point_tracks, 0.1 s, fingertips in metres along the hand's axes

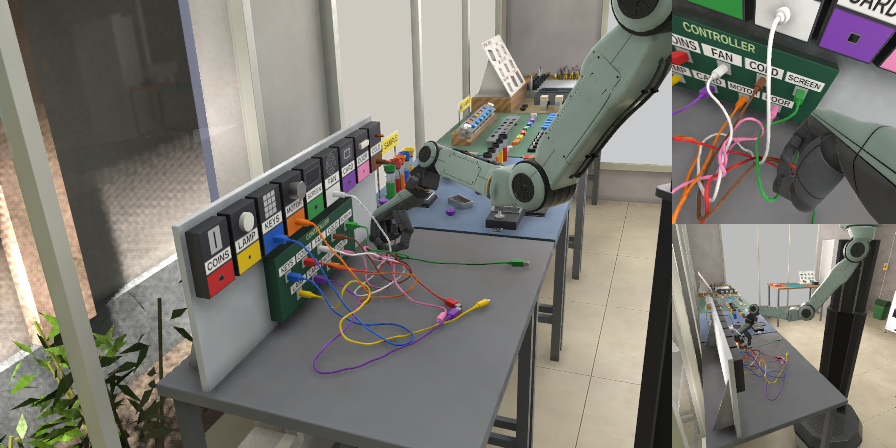R 138 73 1573, 4 100 4, -80 1 60, 0, tips 23 45 129, 25 63 131, 9 53 77, -14 50 69. Base. Camera 1550, -8 -93 -36
0: (388.6, 204.2, 1.568)
1: (393.7, 252.4, 1.567)
2: (386.8, 252.2, 1.579)
3 thumb: (0.023, 0.045, 0.129)
4 index: (0.025, 0.063, 0.131)
5 middle: (0.009, 0.053, 0.077)
6 ring: (-0.014, 0.050, 0.069)
base: (0.000, 0.000, 0.000)

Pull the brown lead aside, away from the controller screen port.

0: (393.9, 200.6, 1.579)
1: (398.2, 248.4, 1.581)
2: (391.4, 248.0, 1.593)
3 thumb: (0.024, 0.053, 0.125)
4 index: (0.026, 0.056, 0.127)
5 middle: (0.009, 0.054, 0.076)
6 ring: (-0.014, 0.052, 0.068)
